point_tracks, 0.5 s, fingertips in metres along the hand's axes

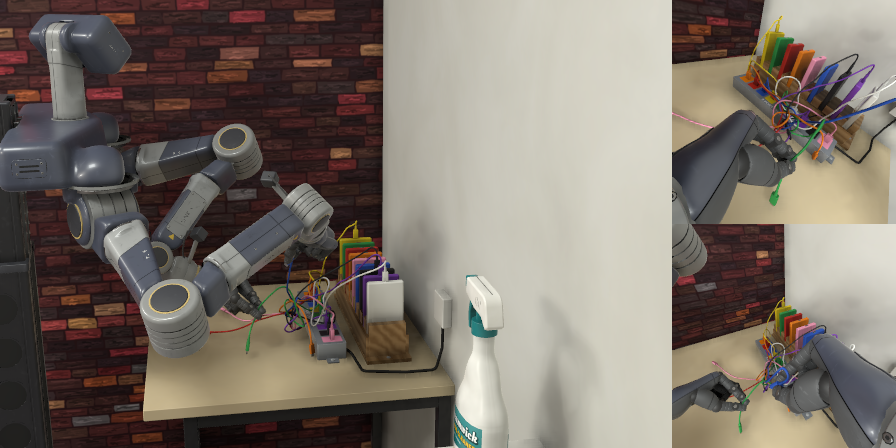R -83 61 1725, -44 64 63, 59 -32 74, 0, tips 15 37 124, 16 54 126, 6 46 63, -10 42 56, -22 42 51. L -159 179 1829, 72 67 -21, -42 17 -89, 0, tips 15 -39 125, 23 -47 125, 7 -48 125, -10 -40 61, -21 -40 55. Base. Camera 739, -1 -97 -26
0: (318.7, 214.6, 1.650)
1: (288.5, 256.6, 1.718)
2: (295.0, 253.1, 1.733)
3 thumb: (0.015, 0.037, 0.124)
4 index: (0.016, 0.054, 0.126)
5 middle: (0.006, 0.046, 0.063)
6 ring: (-0.010, 0.042, 0.056)
7 little: (-0.022, 0.042, 0.051)
10: (216.3, 270.9, 1.854)
11: (254.4, 312.1, 1.820)
12: (259.3, 309.6, 1.838)
13 thumb: (0.015, -0.039, 0.125)
14 index: (0.023, -0.047, 0.125)
15 middle: (0.007, -0.048, 0.125)
16 ring: (-0.010, -0.040, 0.061)
17 little: (-0.021, -0.040, 0.055)
base: (0.000, 0.000, 0.000)

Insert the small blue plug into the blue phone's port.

0: (318.7, 214.4, 1.650)
1: (288.5, 256.5, 1.718)
2: (295.0, 252.9, 1.732)
3 thumb: (0.016, 0.050, 0.121)
4 index: (0.019, 0.041, 0.121)
6 ring: (-0.010, 0.043, 0.056)
10: (207.3, 265.1, 1.840)
11: (239.9, 313.3, 1.820)
12: (244.0, 311.1, 1.838)
13 thumb: (0.017, -0.058, 0.117)
14 index: (0.021, -0.039, 0.122)
15 middle: (0.005, -0.040, 0.121)
16 ring: (-0.010, -0.041, 0.057)
17 little: (-0.021, -0.041, 0.052)
